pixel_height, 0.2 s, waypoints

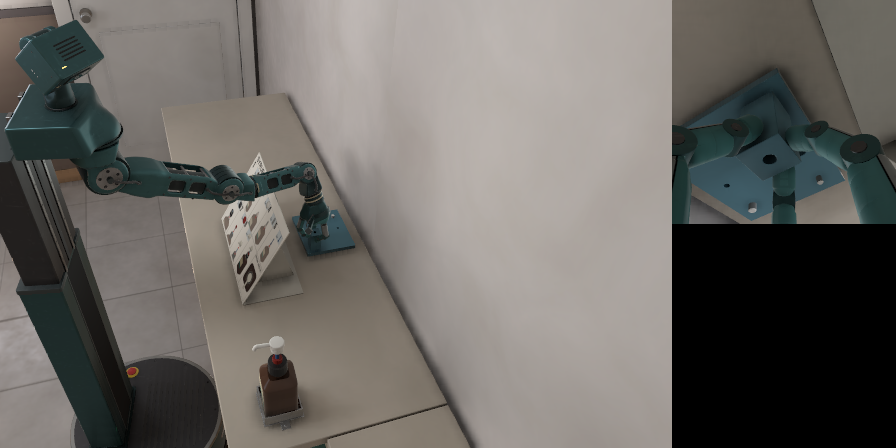R -37 1299 1441, -12 98 15, -73 -19 65, 25, tips 0 -27 151, 8 5 150, -23 13 151. Base. Camera 1377, 2 66 75, 100 -3 0

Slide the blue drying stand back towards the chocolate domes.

R307229079501500500485t500534480i467483470m541476467 B500500500
